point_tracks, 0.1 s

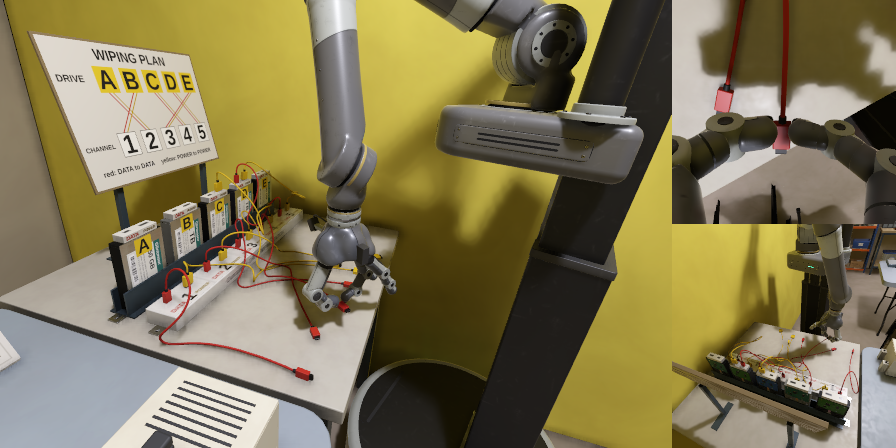R 8 155 661, -3 91 42, 81 -22 55, 8, tips 0 -17 158, 30 115 165, 0 13 160, -30 113 165. Base. Camera 454, 8 -92 -39
0: (341.4, 247.9, 0.611)
1: (333.4, 303.2, 0.654)
2: (344.4, 298.3, 0.669)
3: (0.000, -0.017, 0.158)
4: (0.030, 0.115, 0.165)
5: (0.000, 0.013, 0.160)
6: (-0.030, 0.113, 0.165)
base: (0.000, 0.000, 0.000)

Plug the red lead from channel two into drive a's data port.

0: (341.6, 244.2, 0.609)
1: (335.5, 299.2, 0.654)
2: (343.5, 295.6, 0.665)
3: (0.000, -0.012, 0.155)
4: (0.030, 0.110, 0.168)
5: (0.000, 0.005, 0.156)
6: (-0.030, 0.110, 0.168)
